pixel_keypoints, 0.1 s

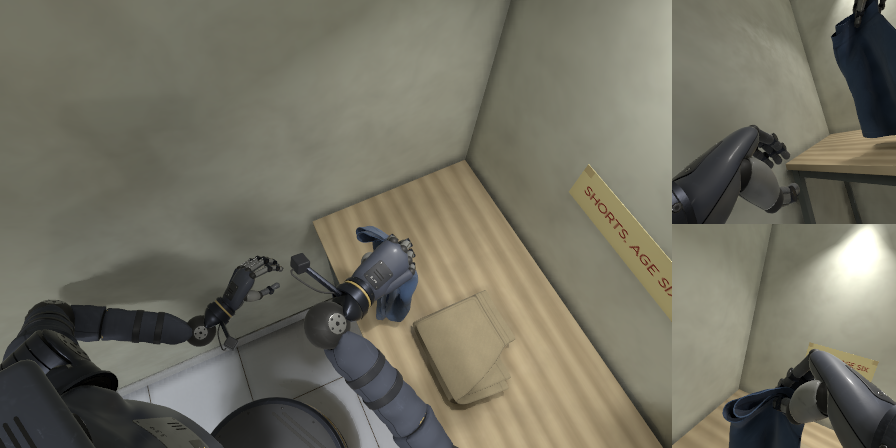R 103 37 843, 26 -24 93, 72 -59 -36, 0, tips 15 36 125, 21 51 126, 3 49 126, -12 47 122, -28 49 109. L -154 136 1149, 75 -14 64, -13 92 37, 36, tips 15 -21 124, 21 -72 126, 4 -72 125, -13 -73 122, -28 -75 109. Base. Camera 1916, -9 -46 -89

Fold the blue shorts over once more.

R557549501558523502566513503t505538481i498478489m502489494r500500500l500500500 L398594500438590498440565501t500501500i500499500m500499501r500500500l500500500 B500500500
